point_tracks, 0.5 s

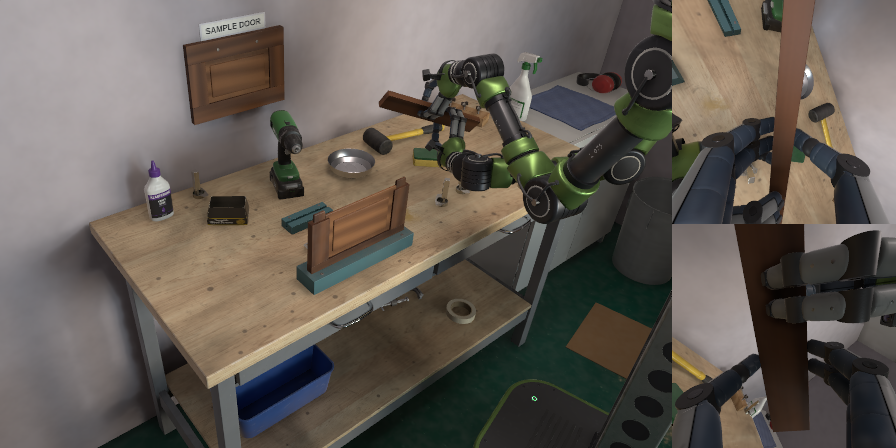R 294 -287 1608, -8 -87 48, 45 -46 -76, 48, tips 0 -33 144, 12 32 147, -12 32 146. L 237 -309 1580, -44 49 76, -10 -86 50, 11, tips 0 14 144, 12 -14 146, -12 -14 146. Base. Camera 1859, 4 -80 -59
0: (450.7, 153.7, 1.551)
1: (435.6, 125.1, 1.634)
2: (450.3, 110.3, 1.583)
3: (0.000, -0.033, 0.144)
4: (0.012, 0.032, 0.147)
5: (-0.012, 0.032, 0.146)
10: (449.8, 77.4, 1.490)
11: (422.6, 103.1, 1.588)
12: (424.6, 112.0, 1.573)
13: (0.000, 0.014, 0.144)
14: (0.012, -0.014, 0.146)
15: (-0.012, -0.014, 0.146)
base: (0.000, 0.000, 0.000)

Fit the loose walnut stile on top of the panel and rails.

0: (452.6, 161.7, 1.538)
1: (431.8, 138.0, 1.642)
2: (458.1, 111.9, 1.551)
3: (0.000, -0.061, 0.146)
4: (0.012, 0.060, 0.147)
5: (-0.012, 0.060, 0.147)
10: (450.0, 77.3, 1.489)
11: (423.1, 104.5, 1.585)
12: (424.4, 110.2, 1.575)
13: (0.000, -0.016, 0.126)
14: (0.012, 0.011, 0.133)
15: (-0.012, 0.011, 0.133)
